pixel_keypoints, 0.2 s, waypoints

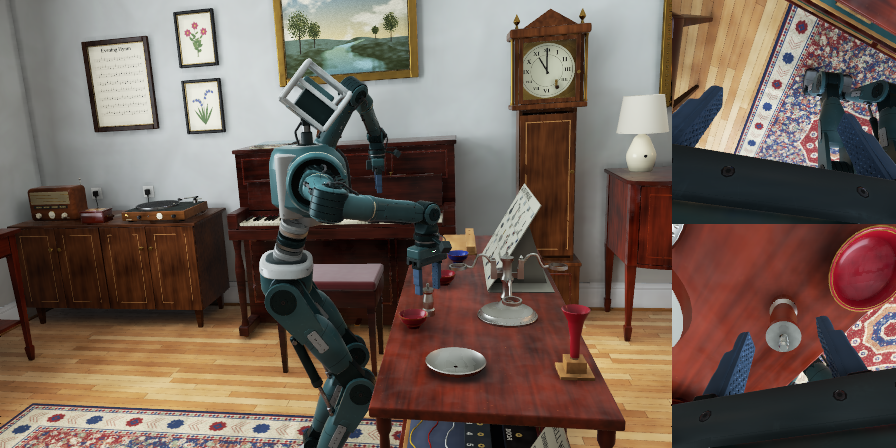R 252 174 1561, 6 97 22, -77 18 -61, 60. L 172 -145 2289, 6 98 20, -1 20 -98, 110. Base. Camera 592, -6 -98 -21

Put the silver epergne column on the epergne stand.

R589541502600597502580608502 L540400500 B500500501
